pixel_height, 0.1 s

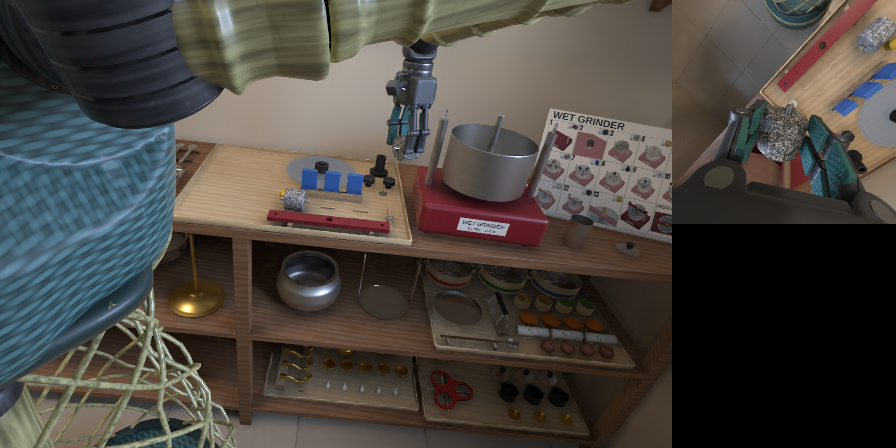R 194 344 913, 2 100 -7, -44 7 90, 55. Base. Camera 581, 5 54 84, 100 -10 0

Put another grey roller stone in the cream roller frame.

R426131265502486500490 B500500500
